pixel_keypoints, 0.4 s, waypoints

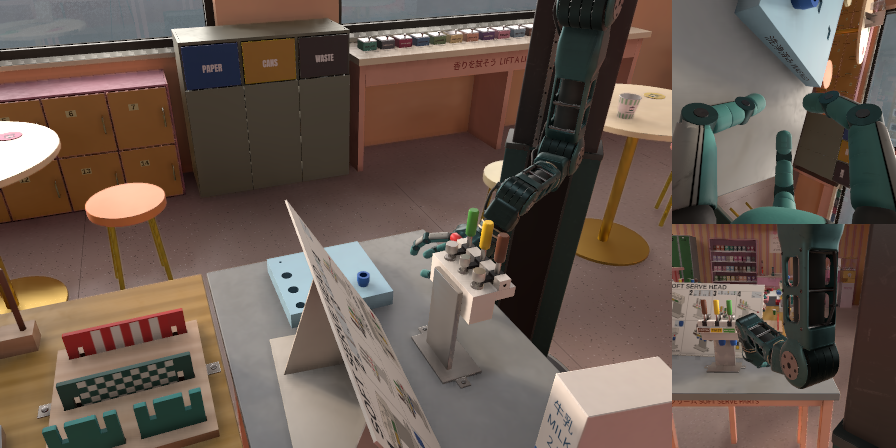R 197 78 1189, -75 29 59, -12 -94 32, 44, tips 0 -30 152, 26 15 153, -26 15 153. Base. Camera 750, 0 -86 -52

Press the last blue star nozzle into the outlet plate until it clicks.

R612518488573570494571527506t500500500i500500500m500500500 B500500500
